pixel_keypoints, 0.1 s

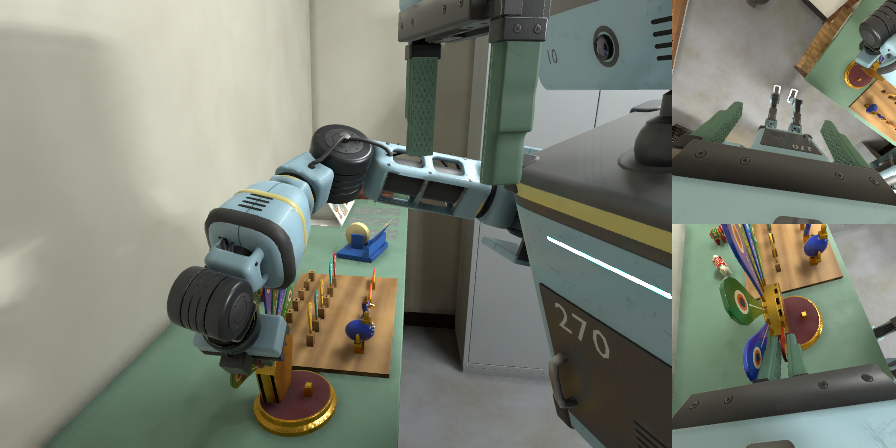R -110 198 665, 13 53 84, 98 4 -18, 10. L 80 -51 304, 1 96 29, -20 -28 94, 110. Base. Camera 525, -1 -96 -28

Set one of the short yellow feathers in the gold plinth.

R400654492412693494438696492 L628114500
